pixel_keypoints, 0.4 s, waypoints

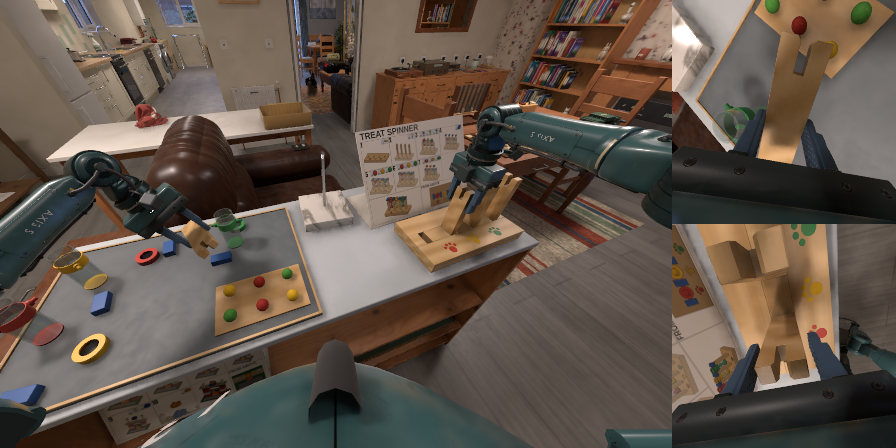R 338 -60 606, 0 73 68, 38 63 -68, 58. L -337 25 540, 43 57 70, -60 76 -25, 43. Base. Camera 1348, 0 -74 -67

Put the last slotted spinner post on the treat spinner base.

R642403500613454500634478499 L319488394386527371391492380 B500500500
